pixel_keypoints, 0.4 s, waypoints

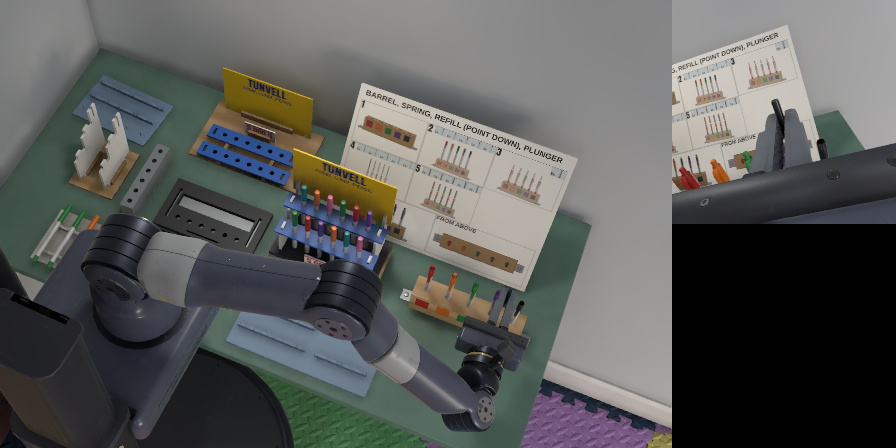R 299 128 1686, 38 -78 49, 92 35 -15, 6. Base. Camera 1689, 4 -51 -86

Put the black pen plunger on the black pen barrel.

R649693502664603501675609501 B500500500
